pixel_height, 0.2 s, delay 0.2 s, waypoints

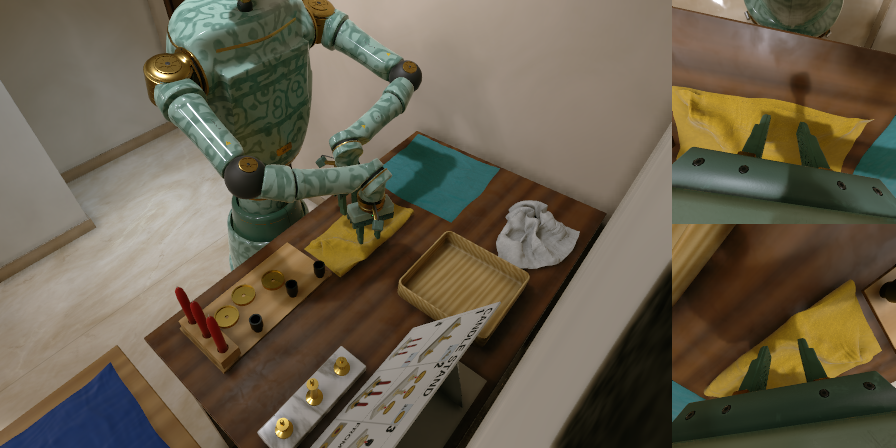R 69 842 765, -1 100 2, -93 0 -36, 38. L 19 850 891, 4 100 -3, 71 -1 71, 38. Base. Camera 897, -2 72 69, 100 2 0

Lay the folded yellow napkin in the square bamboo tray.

R372234051500481499500 L346207046499498499500 B500500500
